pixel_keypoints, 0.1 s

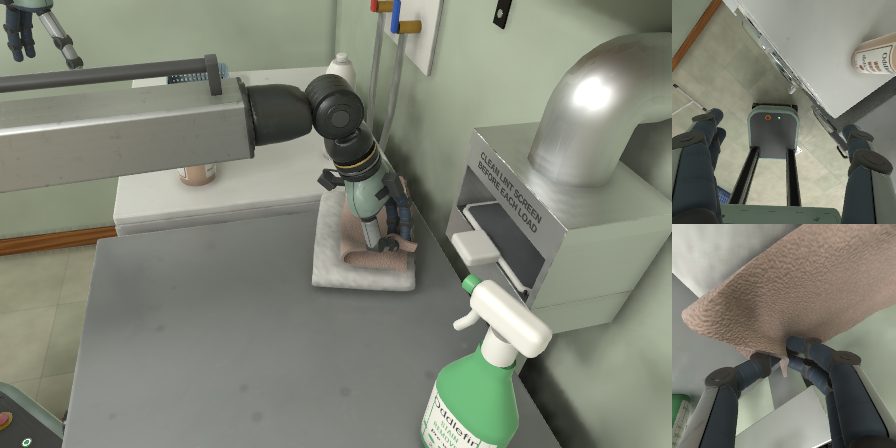R 89 22 723, 38 66 65, 43 -75 50, 3, tips 0 -10 143, 12 11 145, -12 9 145. L -491 -279 822, -4 76 65, 86 36 -36, 126, tips 0 75 145, 12 -74 147, -12 -74 147. Camera 563, 5 -76 -65

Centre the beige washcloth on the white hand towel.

R531432496556524498560510495t500504499i500497498m500497499 L189146500243272500189242500
